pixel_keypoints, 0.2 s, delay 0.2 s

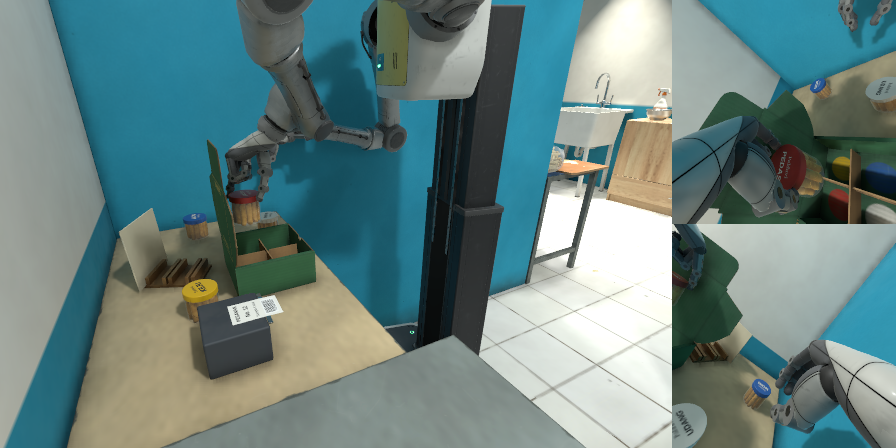R -262 -180 1152, -40 91 14, -80 -26 -54, 22, tips 15 31 134, 25 70 135, 7 70 135, -11 70 131. L -201 -69 821, -5 98 18, 95 11 -28, 37, tips 14 -22 134, 17 -101 136, 7 -48 68, -11 -46 60. Base. Camera 467, -2 -92 -38

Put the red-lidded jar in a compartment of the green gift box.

R432363500425420502411411498t500499500i500501500m500500500r500499500 L414412491422493494406490488t500487497i500514501m500500500r500501501 B500500500
